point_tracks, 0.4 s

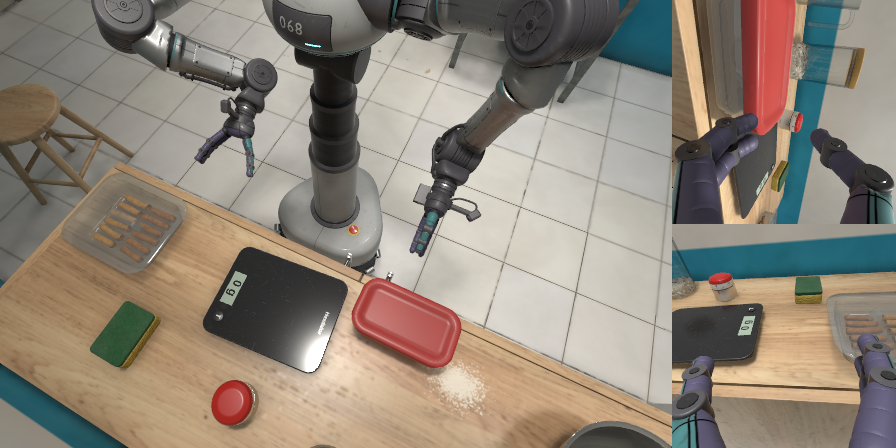R -199 -107 652, -31 94 -14, -94 -29 15, 83, tips 0 -50 96, 8 49 97, -8 49 97. L 134 39 584, -40 92 -5, -16 -13 -98, 32, tips 0 22 96, 8 -21 97, -8 -21 97. Camera 657, 0 -45 -89
0: (247.4, 103.9, 0.669)
1: (250.3, 171.1, 0.644)
2: (198.9, 155.9, 0.660)
3: (0.000, -0.050, 0.096)
4: (0.008, 0.049, 0.097)
5: (-0.008, 0.049, 0.097)
10: (446.3, 179.3, 0.591)
11: (419.0, 245.8, 0.559)
12: (417.0, 247.9, 0.609)
13: (0.000, 0.022, 0.096)
14: (0.008, -0.021, 0.097)
15: (-0.008, -0.021, 0.097)

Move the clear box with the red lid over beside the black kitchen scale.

0: (250.6, 115.0, 0.694)
1: (253.5, 180.1, 0.669)
2: (203.9, 165.2, 0.685)
10: (441.8, 188.7, 0.616)
11: (415.4, 252.9, 0.584)
12: (413.7, 254.3, 0.635)
14: (0.008, -0.022, 0.097)
15: (-0.008, -0.022, 0.097)
